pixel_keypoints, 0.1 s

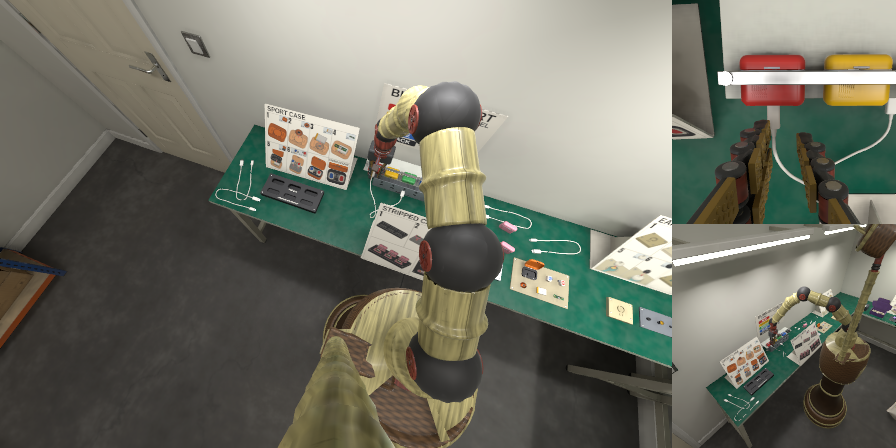R 168 -216 1084, 0 32 95, 95 29 -10, 22. Base. Camera 1092, 0 -36 -93

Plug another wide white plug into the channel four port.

R557409484545427488556429490 B500500500
